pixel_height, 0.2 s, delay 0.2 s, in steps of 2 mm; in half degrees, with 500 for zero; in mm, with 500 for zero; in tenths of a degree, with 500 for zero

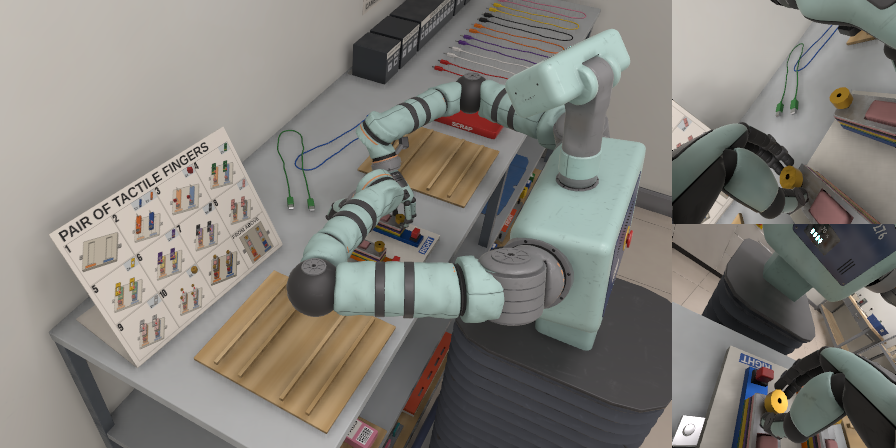R 158 928 1034, 0 100 0, 50 0 -86, 26, tips 12 20 104, 17 59 105, 3 59 105. L 34 929 985, 0 100 0, 71 0 -70, 26, tips 13 -20 104, 18 -58 105, 3 -59 105. Base. Camera 1847, 1 68 74, 100 -1 0

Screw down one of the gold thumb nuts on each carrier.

R400216460501504500491t500504500i500494500m500495500 L345230459500504500492t499496500i500504500m500505500 B500500500
